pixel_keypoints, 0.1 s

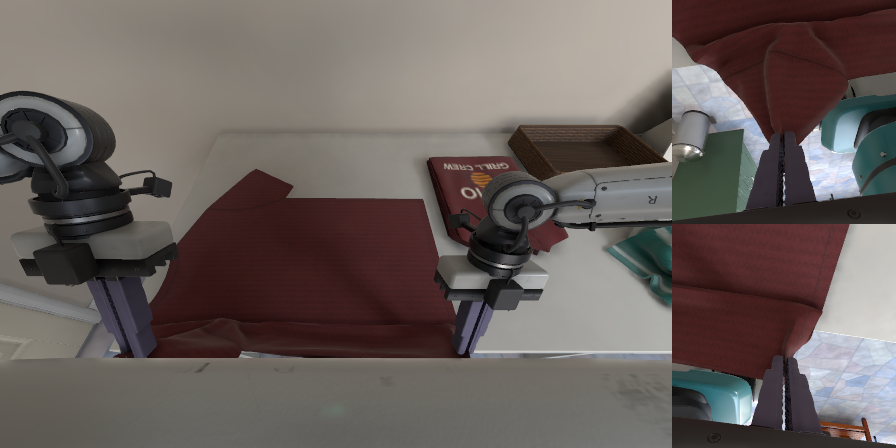R 219 205 384, 0 90 43, 100 0 0, 4. L -259 159 294, 0 95 33, 100 0 0, 3. Base. Head 0 55. Camera 1315, 0 -57 -82

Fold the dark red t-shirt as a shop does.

R645616497620692503630692503 L273594497309711494296711494
